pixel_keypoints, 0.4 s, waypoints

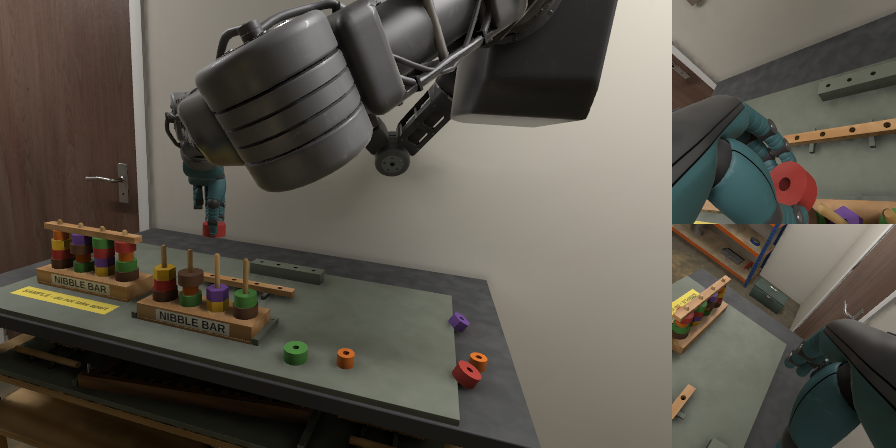R -142 -234 925, -7 97 23, -96 -13 24, 96, tips 15 -12 123, 21 106 124, 4 106 125, -13 107 122. L -231 2 719, -7 97 23, 25 24 -94, 34, tips 16 -22 124, 24 -71 125, 5 -70 125, -10 -43 56. Base. Camera 400, 7 -97 -23

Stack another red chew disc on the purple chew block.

R443277500463358500419353500 L378414499379513510379505490t502479494i498511497m500508498r500501500 B500500500
